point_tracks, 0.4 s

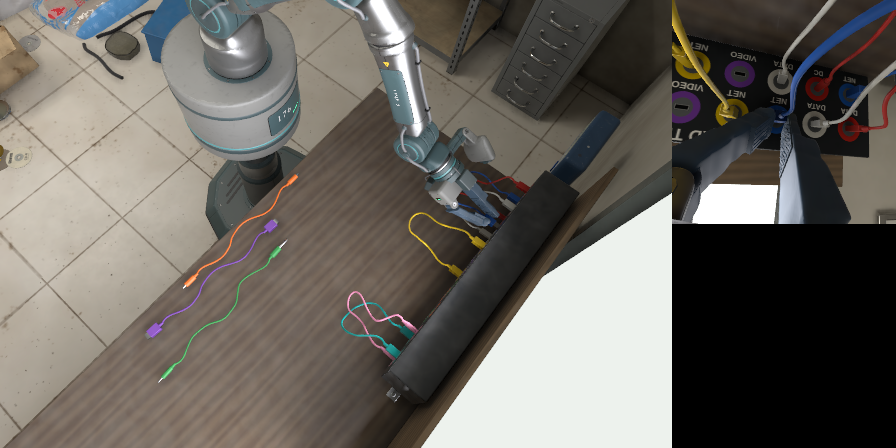R 348 -21 1044, 72 63 29, 61 -78 18, 13. Base. Camera 1067, 1 -38 -92
0: (454.5, 178.7, 1.009)
1: (484.8, 219.2, 1.041)
2: (492.7, 207.9, 1.046)
base: (0.000, 0.000, 0.000)

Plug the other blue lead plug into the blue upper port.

0: (457.7, 180.6, 1.006)
1: (489.6, 218.9, 1.039)
2: (494.4, 212.0, 1.043)
